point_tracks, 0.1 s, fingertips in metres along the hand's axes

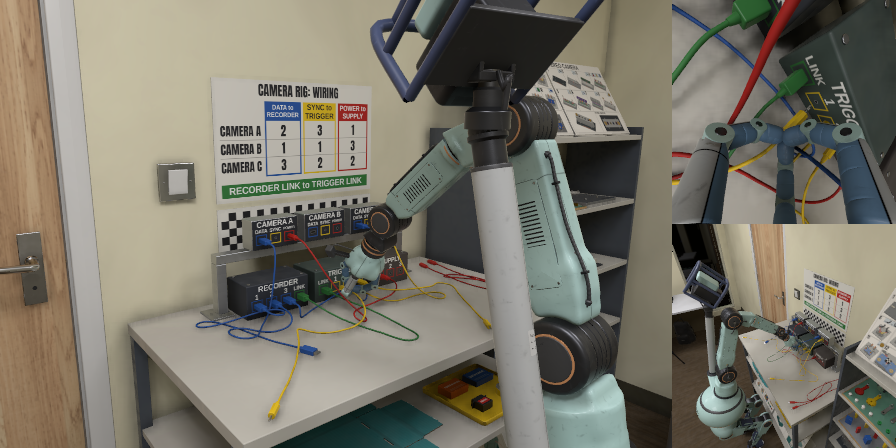R 33 166 1255, -34 71 62, 46 -45 77, 1, tips 0 -9 133, 6 4 131, -7 6 134. Base. Camera 1296, 0 -98 -20
0: (366.5, 257.6, 1.181)
1: (346.5, 292.2, 1.247)
2: (350.2, 287.6, 1.263)
3 thumb: (0.000, -0.009, 0.133)
4 index: (0.006, 0.004, 0.131)
5 middle: (-0.007, 0.006, 0.134)
base: (0.000, 0.000, 0.000)

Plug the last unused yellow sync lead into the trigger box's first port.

0: (366.4, 257.5, 1.181)
1: (346.4, 292.1, 1.248)
2: (350.0, 287.6, 1.263)
3 thumb: (0.000, -0.005, 0.131)
4 index: (0.004, 0.003, 0.130)
5 middle: (-0.002, 0.001, 0.130)
